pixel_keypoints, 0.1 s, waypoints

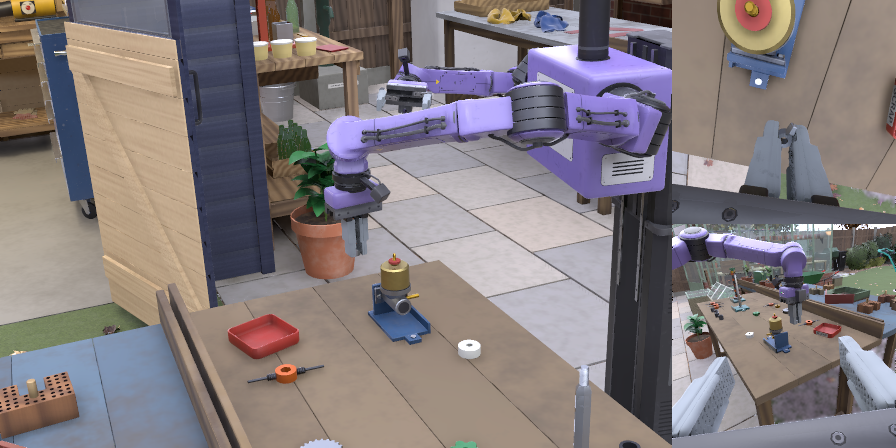R 153 -274 2022, -18 43 -88, -98 -11 15, 94. L 37 45 1635, 7 93 37, -91 20 -35, 12. Camera 1543, -6 -93 -36

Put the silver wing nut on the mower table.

R570300500589326500540319500 L498480535496567538507566530
